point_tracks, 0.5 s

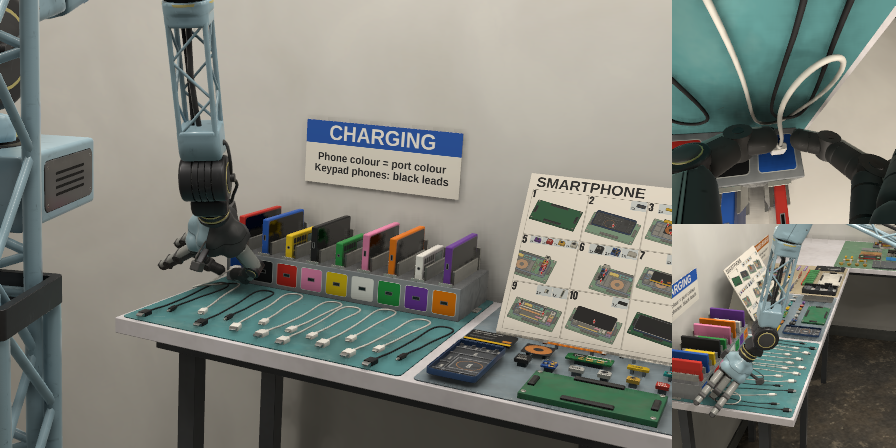R -212 99 1847, 5 64 76, -92 -26 29, 12, tips 0 -19 158, 30 125 157, 0 16 160, -30 123 158. Camera 495, 5 -98 -20
0: (218.0, 234.4, 1.755)
1: (234.2, 275.3, 1.842)
2: (219.9, 270.9, 1.851)
3: (0.000, -0.019, 0.158)
4: (0.030, 0.125, 0.157)
5: (0.000, 0.016, 0.160)
6: (-0.030, 0.123, 0.158)

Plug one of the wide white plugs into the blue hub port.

0: (218.1, 234.0, 1.755)
1: (231.7, 274.1, 1.844)
2: (222.7, 271.3, 1.850)
3: (0.000, -0.013, 0.158)
4: (0.030, 0.126, 0.156)
5: (0.000, 0.006, 0.160)
6: (-0.030, 0.125, 0.156)
